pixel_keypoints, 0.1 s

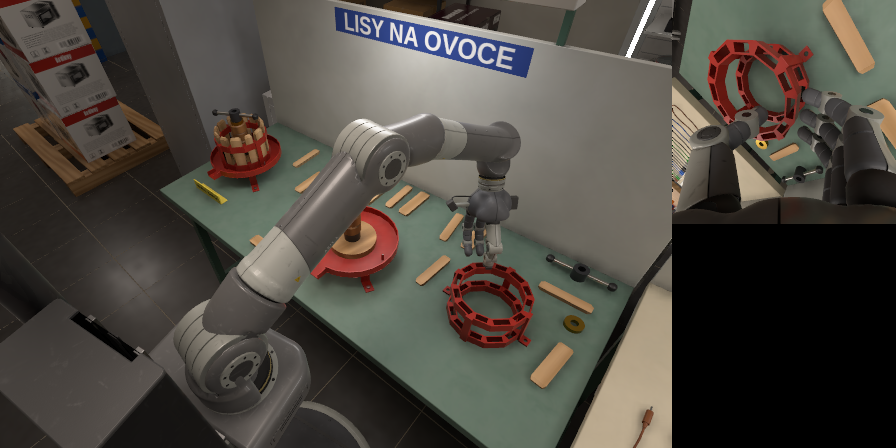R 375 75 1003, 6 92 39, 5 -39 92, 44, tips 0 -34 176, 30 32 178, 0 33 178, -30 33 178. Base. Camera 926, -7 -71 -70

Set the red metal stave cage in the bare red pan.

R652477501652553497644534504t500499501i500500500m500500500r500500500
